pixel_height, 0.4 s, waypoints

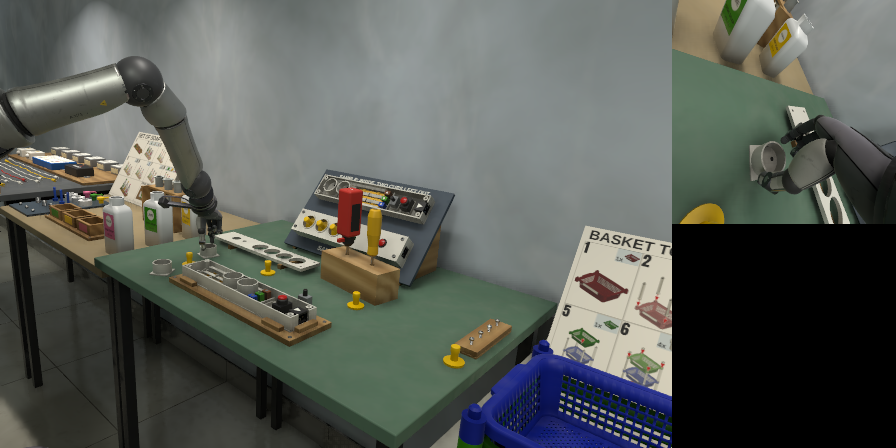R -317 398 1235, 0 100 0, 12 0 99, 31, tips 13 10 104, 12 70 106, 6 37 62, -9 34 55. Base. Camera 433, 1 26 97, 100 -5 0

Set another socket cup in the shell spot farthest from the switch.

R206246025500499500490t500507500i500495500m500500499r500500500 B500500500
